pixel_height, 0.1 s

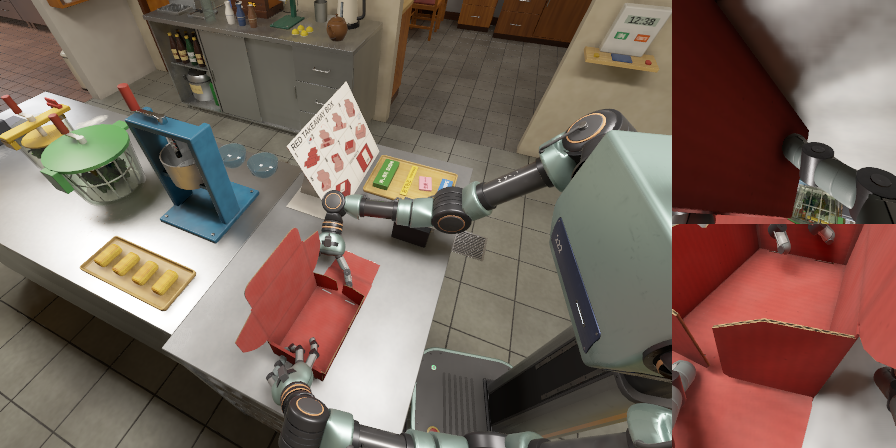R -43 775 432, -15 49 -86, -99 -9 12, 125, tips 0 -71 146, 12 71 147, -12 71 146. L -127 763 237, -29 68 67, -80 22 -56, 30, tips 0 7 143, 12 -71 145, -12 -10 145. Base. Camera 796, -1 76 65, 100 1 0

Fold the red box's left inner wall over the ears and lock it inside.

R322286016501500501496t500503501i500500499m500500500 L286360016501501500486t500487494i500503503m500518491 B500500500
